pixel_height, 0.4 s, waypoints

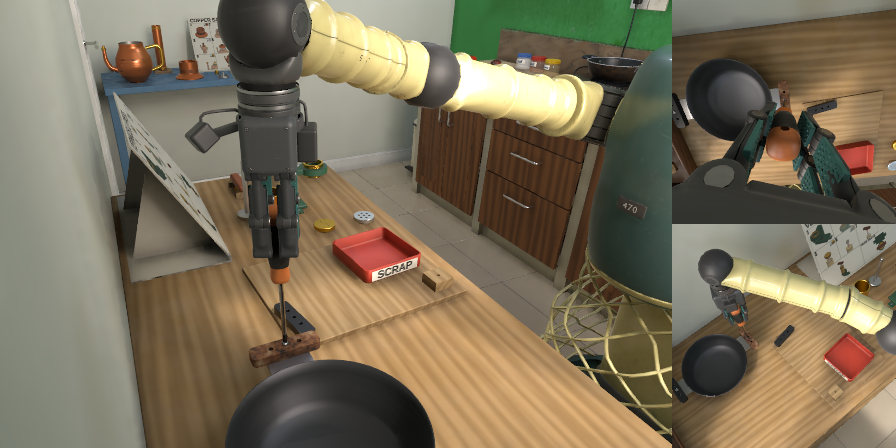R -68 280 511, 0 100 1, -3 -1 100, 31. Base. Camera 531, 0 46 89, 100 0 0

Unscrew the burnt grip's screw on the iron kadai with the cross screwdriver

R276231251499587501469 B500500500
